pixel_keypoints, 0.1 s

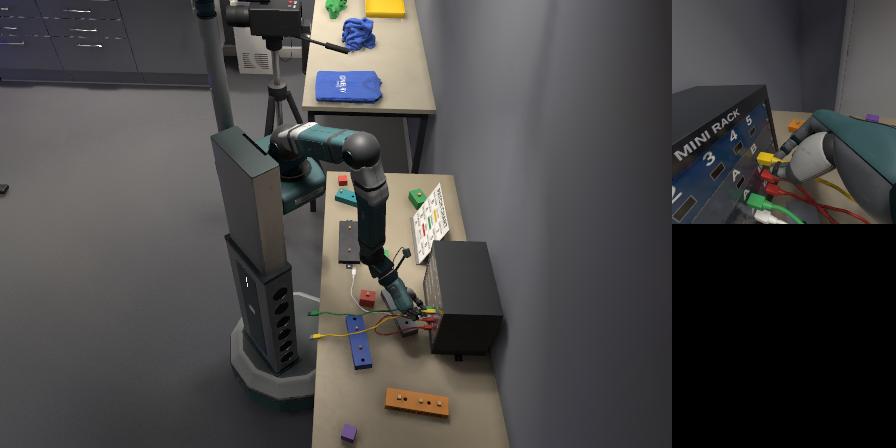R 266 266 1524, 73 49 49, -2 72 -69, 0, tips 15 35 125, 16 56 126, 6 44 74. Base. Camera 1423, 2 -69 -73

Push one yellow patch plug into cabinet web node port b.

R560604500585624500586632500t501504498i501493498m500500499
